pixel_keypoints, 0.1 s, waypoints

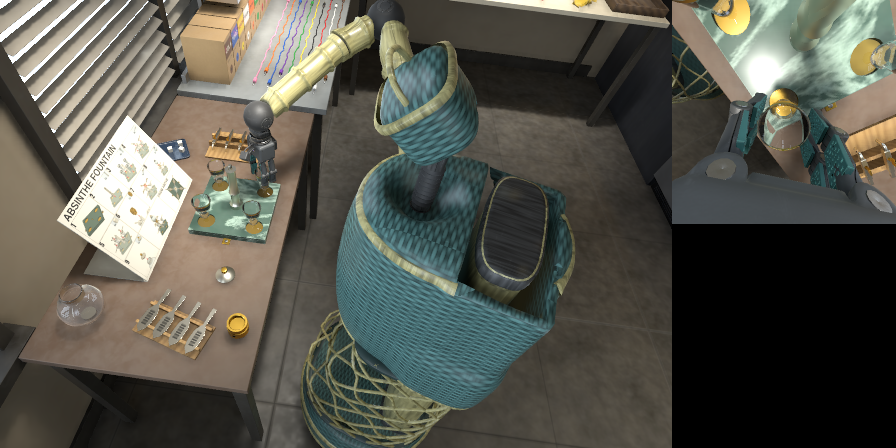R -242 -168 1377, -8 62 78, -60 -65 46, 55. Base. Camera 1869, 7 -62 -78

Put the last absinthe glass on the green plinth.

R425382500435436496419410505 B500500499
